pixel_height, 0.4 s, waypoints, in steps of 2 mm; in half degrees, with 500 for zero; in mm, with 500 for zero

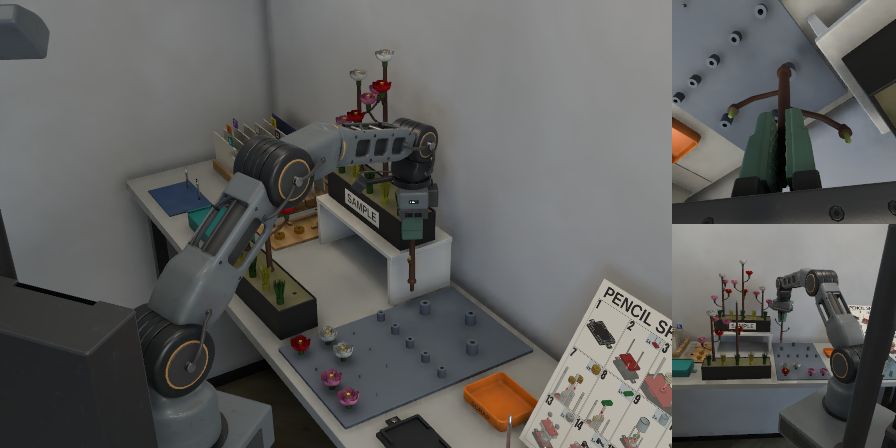R 117 816 1456, 0 100 0, 1 0 100, 8. Camera 1816, -2 48 88, 100 3 0

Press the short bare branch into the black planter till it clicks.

R334217515500497500492
